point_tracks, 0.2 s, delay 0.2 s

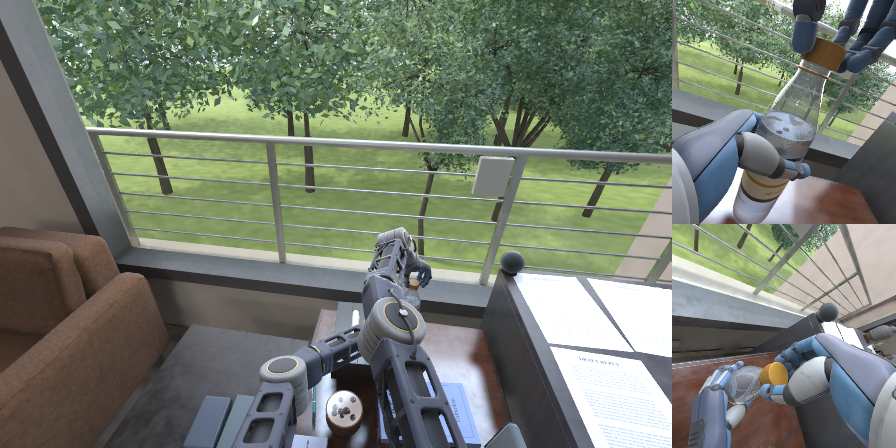R 246 184 988, 0 86 51, 89 -23 39, 30, tips 13 16 105, 18 58 106, 3 58 106, -10 55 103. L 261 284 1049, 91 19 36, 23 50 -84, 45, tips 13 -12 107, 18 -72 107, 3 -67 107, -11 -70 103. Camera 921, 0 -86 -51
0: (418.2, 250.1, 0.927)
1: (406.7, 283.6, 0.978)
2: (419.2, 278.9, 0.997)
3: (0.013, 0.016, 0.105)
4: (0.018, 0.058, 0.106)
5: (0.003, 0.058, 0.106)
6: (-0.010, 0.055, 0.103)
10: (382.2, 304.4, 1.006)
11: (417.4, 315.0, 1.022)
12: (408.9, 300.9, 1.076)
13: (0.013, -0.012, 0.107)
14: (0.018, -0.072, 0.107)
15: (0.003, -0.067, 0.107)
16: (-0.011, -0.070, 0.103)

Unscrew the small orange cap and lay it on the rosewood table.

0: (417.9, 250.0, 0.927)
1: (410.1, 283.5, 0.978)
2: (415.2, 278.5, 0.998)
3: (0.014, 0.032, 0.102)
4: (0.017, 0.050, 0.103)
5: (0.004, 0.054, 0.104)
6: (-0.010, 0.054, 0.103)
10: (382.1, 305.0, 1.007)
11: (416.3, 313.8, 1.029)
12: (409.7, 302.9, 1.071)
13: (0.011, -0.031, 0.105)
14: (0.017, -0.068, 0.108)
15: (0.004, -0.055, 0.103)
16: (-0.010, -0.063, 0.103)
